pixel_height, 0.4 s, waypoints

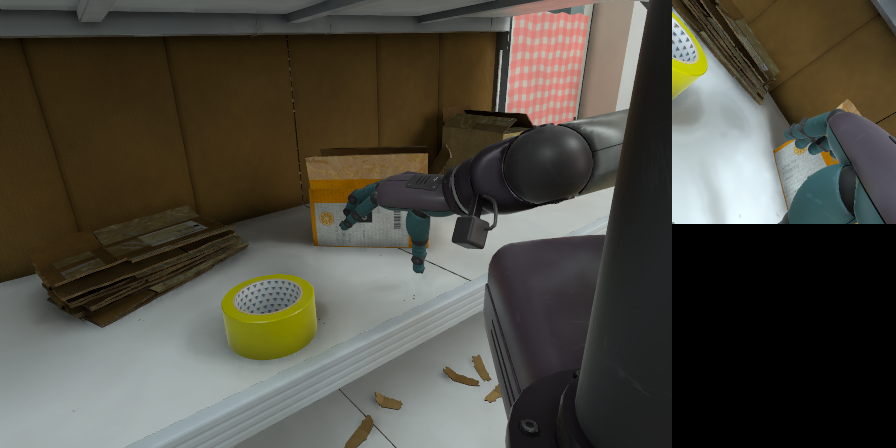R 51 229 521, -25 85 45, -79 -45 41, 96, tips 15 -12 123, 21 106 124, 4 106 126, -13 106 122, -28 104 102. Camera 290, -2 35 94, 100 6 0

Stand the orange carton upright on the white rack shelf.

R364208123493487511500t500500500i500499501m500500500r500500500l500500500
